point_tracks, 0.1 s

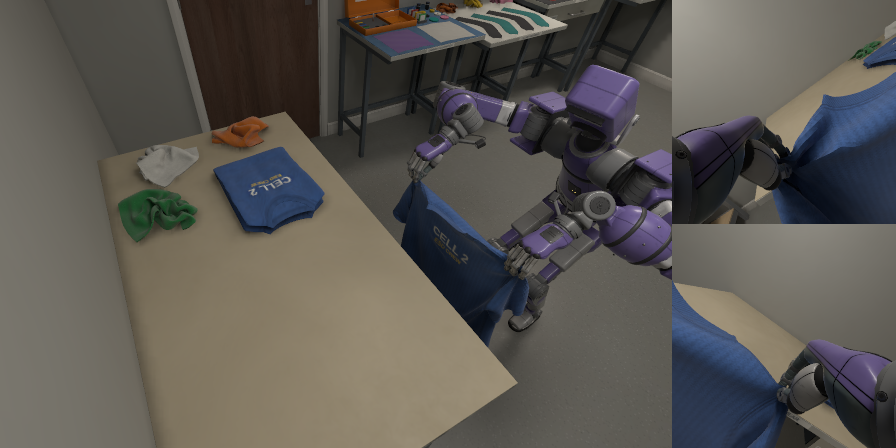R 254 -141 1182, -29 76 58, -83 11 -55, 0, tips 16 47 121, 19 58 126, 3 54 124, -13 50 122. L 440 108 952, -29 76 58, 83 -11 55, 0, tips 16 -47 121, 24 -58 126, 4 -54 124, -13 -49 121. Base. Camera 1697, 2 -69 -73
0: (434.9, 142.6, 1.112)
1: (420.1, 177.0, 1.187)
2: (415.5, 177.3, 1.176)
3: (0.016, 0.047, 0.121)
4: (0.019, 0.058, 0.126)
5: (0.003, 0.054, 0.124)
6: (-0.013, 0.050, 0.122)
10: (542.8, 230.6, 0.881)
11: (515.6, 266.2, 0.957)
12: (511.0, 267.5, 0.946)
13: (0.016, -0.047, 0.121)
14: (0.024, -0.058, 0.126)
15: (0.004, -0.054, 0.124)
16: (-0.013, -0.049, 0.121)
base: (0.000, 0.000, 0.000)

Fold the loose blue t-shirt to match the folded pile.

0: (435.0, 142.4, 1.112)
1: (420.1, 176.8, 1.188)
2: (415.5, 177.1, 1.177)
3: (0.020, 0.075, 0.104)
4: (0.020, 0.034, 0.115)
5: (0.005, 0.045, 0.119)
6: (-0.012, 0.050, 0.122)
10: (543.0, 230.5, 0.881)
11: (515.8, 266.1, 0.957)
12: (511.1, 267.4, 0.946)
13: (0.020, -0.075, 0.104)
14: (0.019, -0.033, 0.114)
15: (0.005, -0.045, 0.120)
base: (0.007, 0.000, 0.000)
